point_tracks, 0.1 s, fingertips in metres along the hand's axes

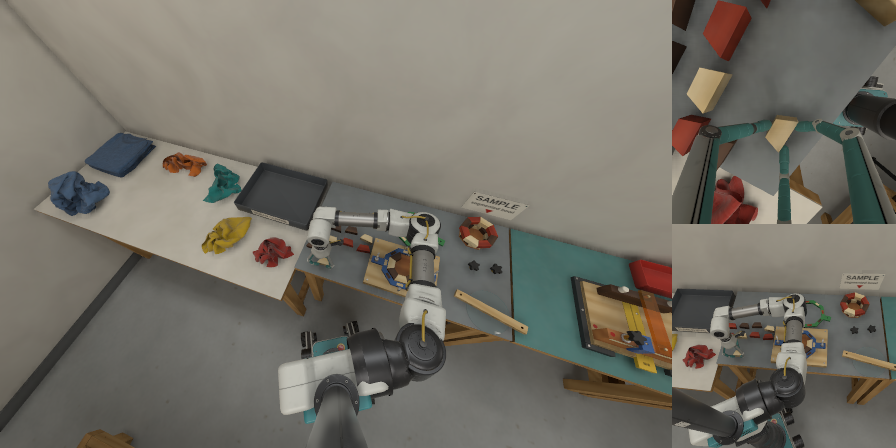R -58 178 1076, 1 50 87, -26 84 -48, 38, tips 0 -27 200, 20 13 200, -22 13 200. Base. Camera 1046, 0 -50 -87
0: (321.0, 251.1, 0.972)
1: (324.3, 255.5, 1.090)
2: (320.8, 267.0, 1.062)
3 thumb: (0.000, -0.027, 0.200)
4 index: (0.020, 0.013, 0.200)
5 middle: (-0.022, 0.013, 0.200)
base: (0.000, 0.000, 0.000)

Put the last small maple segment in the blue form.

0: (322.1, 250.5, 0.968)
1: (324.3, 257.8, 1.079)
2: (322.8, 263.7, 1.065)
3 thumb: (0.000, -0.010, 0.196)
4 index: (0.005, 0.003, 0.194)
5 middle: (-0.006, 0.003, 0.195)
